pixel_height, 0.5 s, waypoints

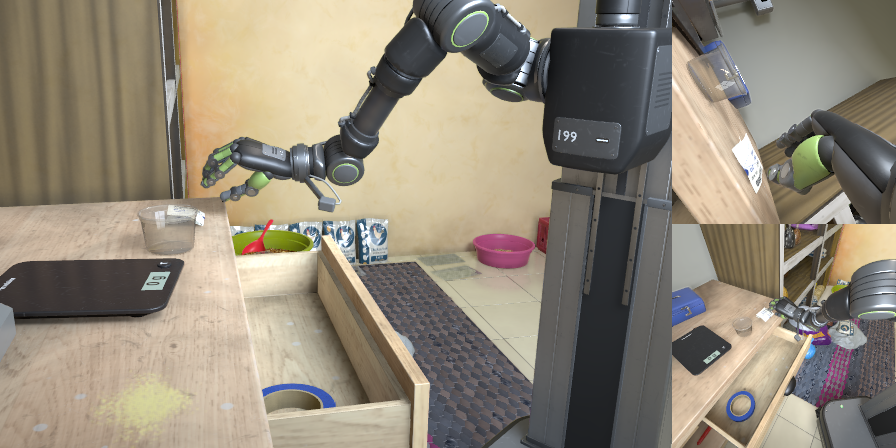R -195 256 1087, -77 61 16, -63 -71 -31, 25, tips 16 30 113, 25 71 114, 6 71 114, -11 71 111, -28 73 99. Camera 473, 0 28 96, 100 0 0

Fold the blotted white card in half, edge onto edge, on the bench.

R220181225500500500501t500499500i500500500m500500500r500500499l500500500
